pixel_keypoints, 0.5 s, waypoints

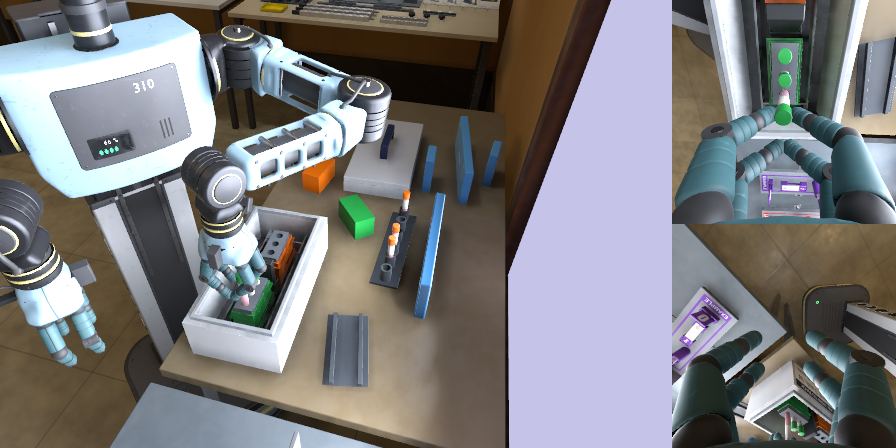R -363 159 642, 0 74 67, -55 -56 62, 41, tips 19 -29 131, 19 29 131, -19 29 131, -19 -29 131. L -166 102 754, -1 74 67, 97 17 -17, 10, tips 18 12 131, 19 -14 131, -19 -6 128, -19 6 128. Base. Camera 735, 0 -75 -66

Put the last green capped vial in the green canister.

R209581502249689500240643500i500500500m500500500r500500500 L393538537408613534397610531t500490496i500516494m500507496r500492496 B500500500
